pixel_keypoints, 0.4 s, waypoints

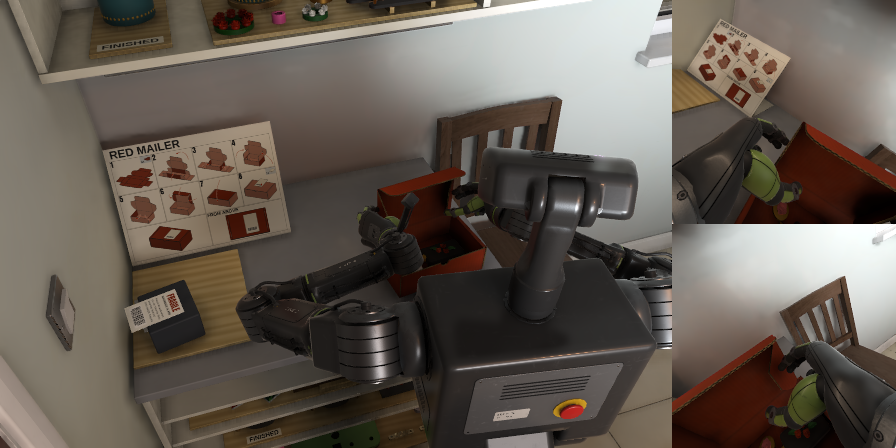R 282 -51 1317, -75 13 65, 45 -61 65, 57, tips 15 9 124, 24 77 125, 6 84 126, -10 40 66, -21 39 59. L 122 -15 1286, 41 -16 90, 89 28 -36, 58, tips 15 -9 124, 24 -81 126, 7 -84 125, -10 -40 66, -22 -39 60. Base. Camera 1794, -3 -75 -66

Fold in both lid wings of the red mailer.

R664454501611480502620455499t500499500i500501501m500500500r500500499l501499499 L534501501566496502538483500t500500500i500505499m500501500r500500499l501500499 B500500500
